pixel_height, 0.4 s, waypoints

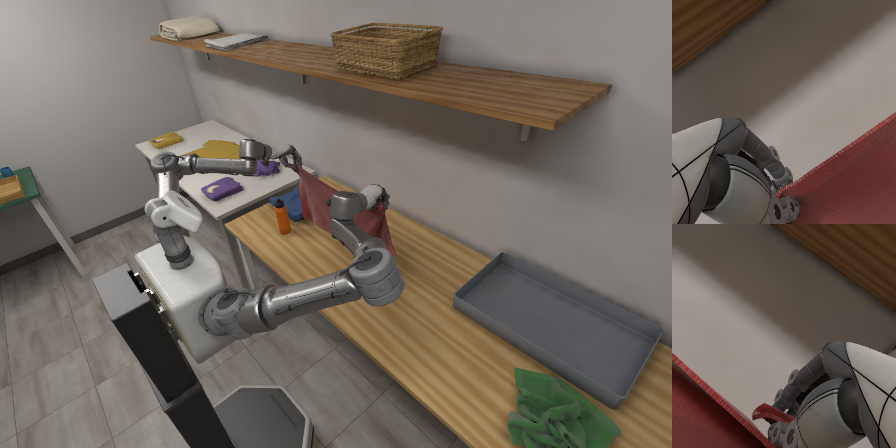R 82 729 1097, 32 87 38, 56 -50 66, 3, tips 18 46 133, 25 64 136, 7 65 137, -11 58 132. L -239 726 1458, 35 90 24, -75 43 -51, 0, tips 18 -46 133, 24 -61 134, 5 -54 136, -11 -52 131. Base. Camera 1131, -5 58 81, 100 9 0

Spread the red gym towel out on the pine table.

R376206403500500500497t503526487i497480492m500488495r500500500 L296166403500500500500t503473487i498514494m500510495r500500500 B500500500
